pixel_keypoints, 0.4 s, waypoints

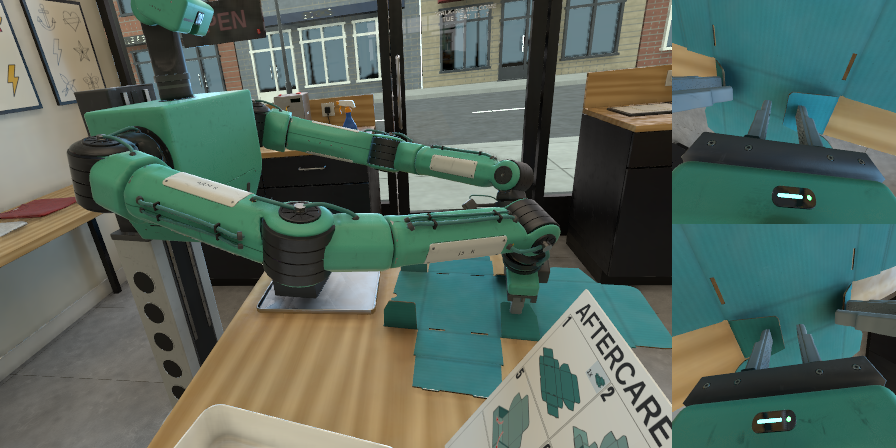R 355 147 784, 22 68 70, 22 -73 65, 35. L 387 103 882, -2 100 0, 31 0 95, 35. Base. Camera 525, -11 -92 -38

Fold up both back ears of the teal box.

R682566509677638508675599512 L672497507669575504672579504 B500500500
